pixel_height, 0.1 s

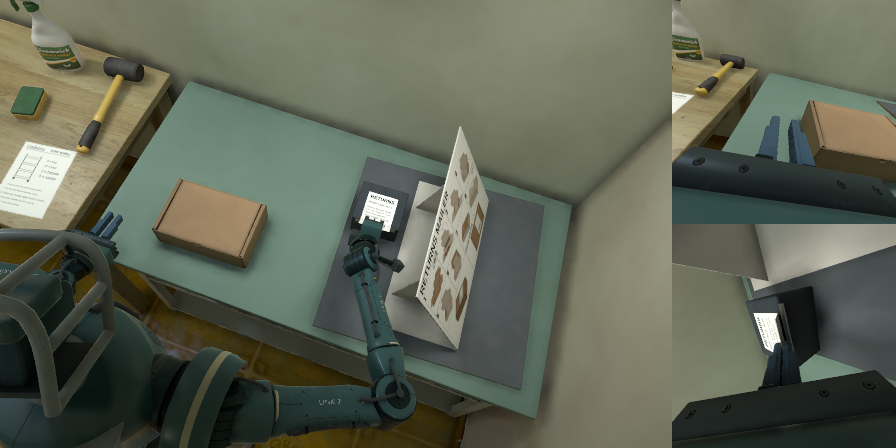R 151 1147 548, 23 64 73, -19 77 -61, 0. L -498 1129 547, 29 25 92, 95 2 -31, 14. Base. Camera 1262, 4 90 43, 100 -5 0

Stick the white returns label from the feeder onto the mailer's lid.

R372226111498500501500 L113218132500500500500 B500500500
